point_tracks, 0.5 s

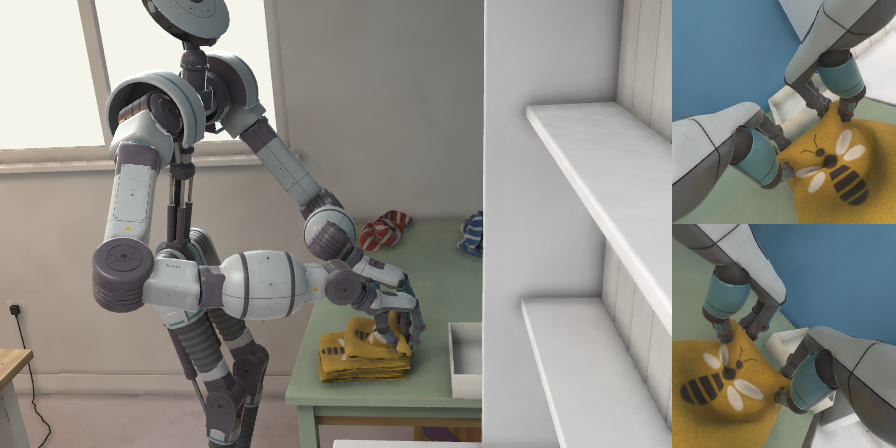R 162 275 1599, 27 90 35, 89 -37 25, 3, tips 20 37 154, 30 62 155, 7 61 155. L 153 228 1715, 30 89 34, -93 19 31, 6, tips 22 -39 154, 35 -65 155, 5 -65 155. Base. Camera 1685, -7 -93 -35
0: (391.8, 296.8, 1.557)
1: (400.1, 342.9, 1.597)
2: (408.8, 338.8, 1.602)
3: (0.020, 0.037, 0.154)
4: (0.030, 0.062, 0.155)
5: (0.007, 0.061, 0.155)
10: (382.9, 272.5, 1.674)
11: (391.1, 314.8, 1.719)
12: (401.0, 313.3, 1.711)
13: (0.022, -0.039, 0.154)
14: (0.035, -0.065, 0.155)
15: (0.005, -0.065, 0.155)
base: (0.000, 0.000, 0.000)

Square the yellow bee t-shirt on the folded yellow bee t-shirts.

0: (393.1, 294.8, 1.556)
1: (394.6, 344.3, 1.591)
2: (416.7, 333.7, 1.606)
3: (0.021, 0.026, 0.153)
4: (0.030, 0.089, 0.155)
5: (0.006, 0.088, 0.154)
10: (384.0, 270.9, 1.673)
11: (385.7, 314.1, 1.724)
12: (408.8, 310.5, 1.705)
13: (0.021, -0.026, 0.153)
14: (0.030, -0.090, 0.154)
15: (0.006, -0.090, 0.155)
